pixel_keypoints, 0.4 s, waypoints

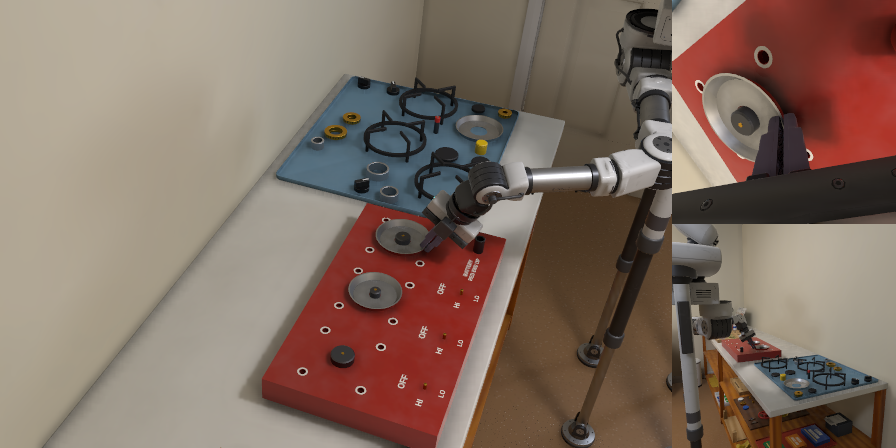R 193 42 1709, -43 54 73, 74 67 -6, 3. Base. Camera 1164, 4 -78 -62

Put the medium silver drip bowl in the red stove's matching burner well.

R621483500583520501598538500 B500500500
